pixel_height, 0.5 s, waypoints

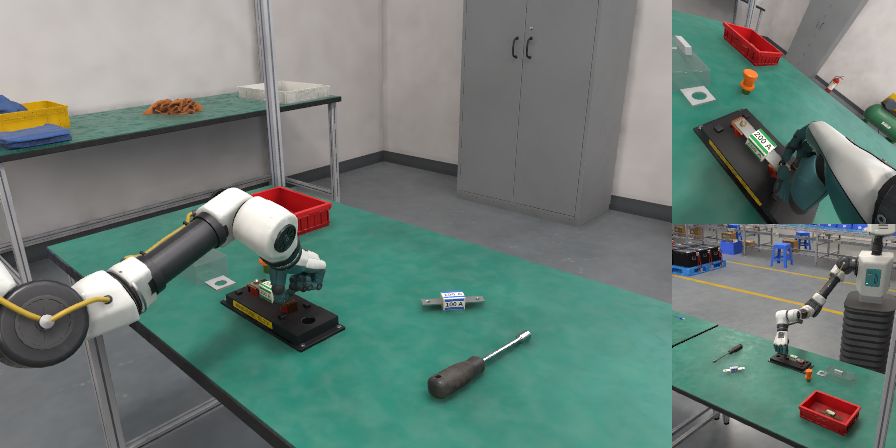R -101 472 891, -13 98 13, 46 -6 89, 0, tips 17 36 106, 19 57 108, 7 44 69, -10 41 61, -22 40 55. Base. Camera 513, -1 35 94, 100 4 0

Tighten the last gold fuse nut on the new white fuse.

R286300040486613515500t501510495i501491496m500500496r500501498l500501498 B500500500
